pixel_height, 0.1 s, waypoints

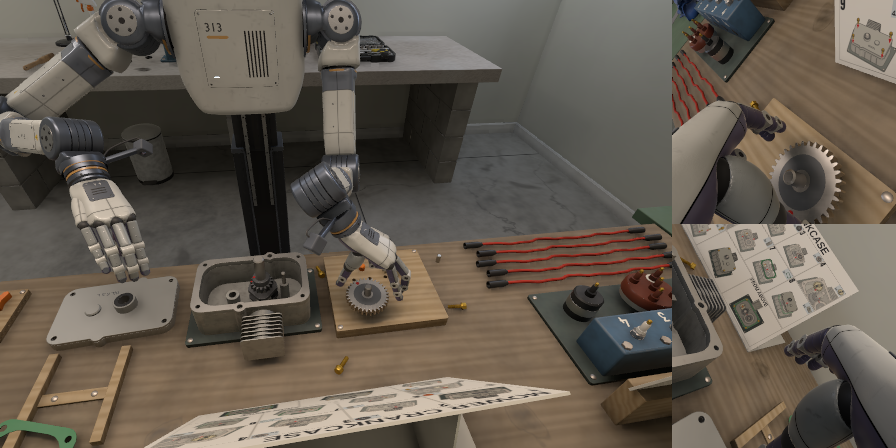R -336 435 424, 8 94 -33, 69 -29 -67, 96, tips 15 -12 123, 21 106 124, 4 106 125, -13 107 122, -28 104 102. L 80 521 449, 0 100 0, -98 0 20, 96, tips 15 10 124, 23 -104 125, 6 -104 125, -10 -40 66, -22 -39 60. Base. Camera 604, 2 63 77, 100 -3 0

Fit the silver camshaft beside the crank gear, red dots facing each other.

R129258169t500500500i500500500r500500500 L368293063500500500499t500499501i500500500m500500500r500500499l500500500 B500500500
